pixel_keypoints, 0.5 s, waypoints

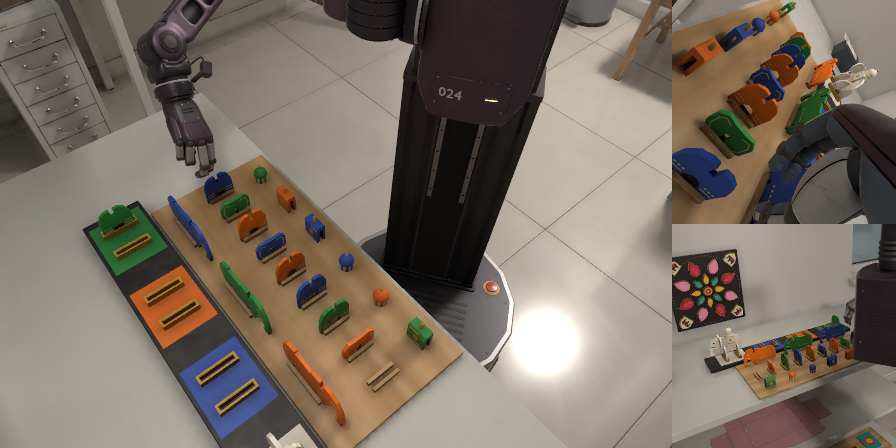R -244 -103 909, -17 75 64, 62 58 -52, 24, tips 13 21 105, 20 57 105, 5 57 105, -9 34 55, -18 33 48. Base. Camera 1536, -1 -62 -79

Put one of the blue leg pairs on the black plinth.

R380327528372406527386426525t500501500i500500500m500500500l500500501 B500500500
